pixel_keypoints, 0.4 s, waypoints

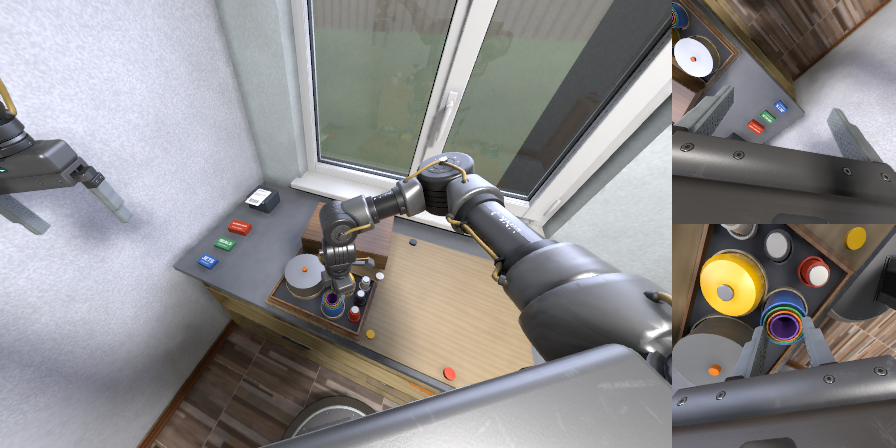R 5 205 688, -1 69 73, 37 67 -64, 40. L -413 -7 363, 0 69 72, -98 16 -15, 110. Base. Camera 778, 0 -69 -72

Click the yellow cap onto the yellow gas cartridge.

R537616437531628449534659441 L167390500199502500290483500 B500500500
